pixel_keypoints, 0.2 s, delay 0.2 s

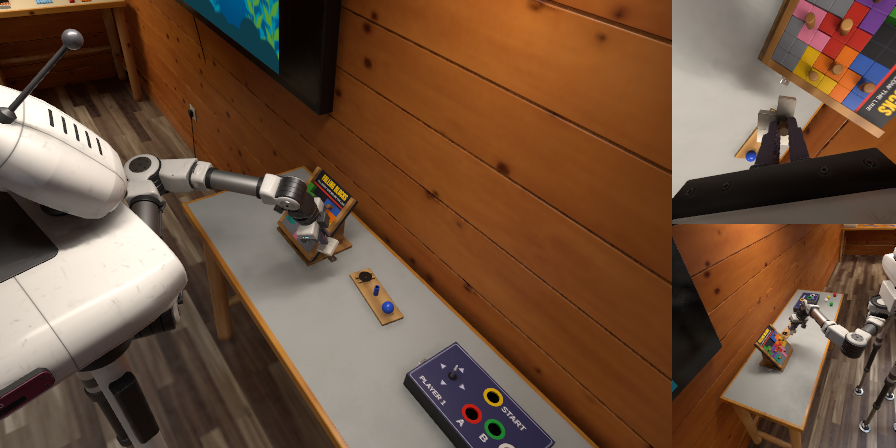R -33 37 1243, 33 49 80, 16 -87 47, 12. Base. Camera 1006, 8 -75 -66

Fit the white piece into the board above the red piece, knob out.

R450447540472476541474467532 B500500500
